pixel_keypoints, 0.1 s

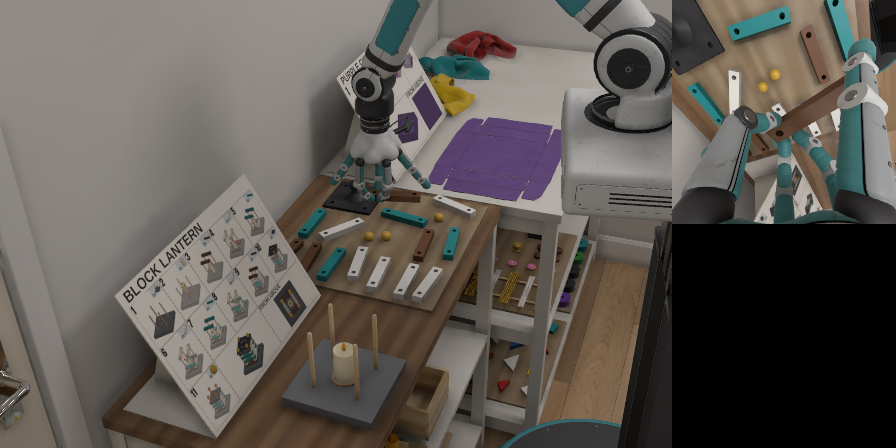R 86 -68 1802, 5 84 54, -19 54 -82, 21, tips 0 -19 146, 101 -33 139, 10 15 146, -10 15 146, -98 -32 141. Base. Camera 1074, -5 -84 -54

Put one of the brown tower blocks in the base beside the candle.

R536390471537462469537472476t500506497i501500499m498496498r502497498l496499497 B500500500
